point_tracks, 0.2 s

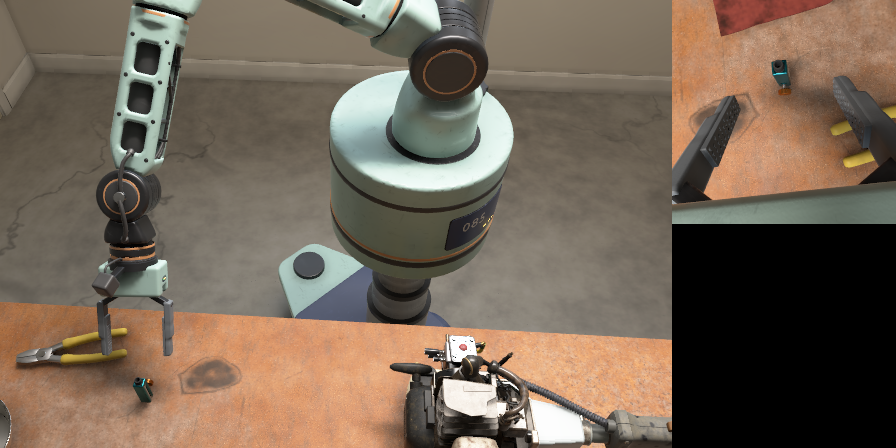R -297 183 929, -1 98 18, -100 -1 0, 80. Camera 911, 0 -65 -76
0: (132.6, 267.5, 0.908)
1: (169.8, 345.9, 0.929)
2: (102.9, 345.2, 0.929)

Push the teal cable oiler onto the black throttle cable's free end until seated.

0: (131.3, 271.8, 0.908)
1: (170.5, 349.2, 0.930)
2: (103.3, 350.3, 0.929)
